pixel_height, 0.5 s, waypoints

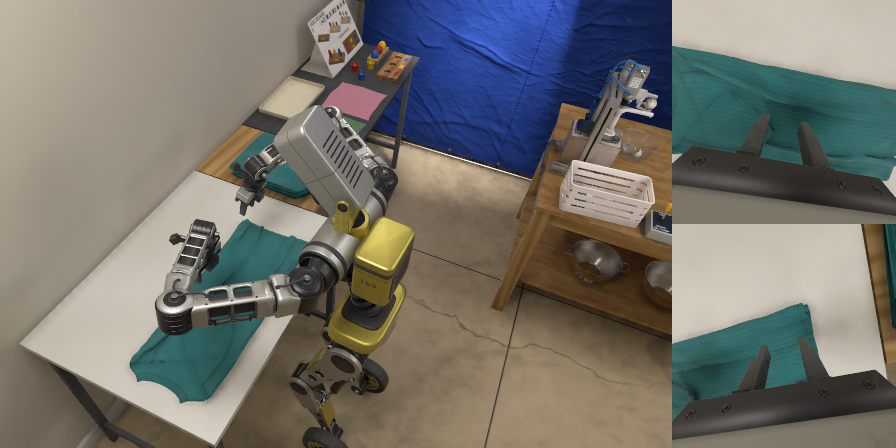R -257 1222 1215, -24 96 11, 46 1 89, 40. L -355 1220 926, -16 98 7, 45 1 89, 40. Base. Camera 1385, 3 73 68, 100 -4 0

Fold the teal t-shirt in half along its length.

R239205126496495490500 L251259140498497494500 B500500500
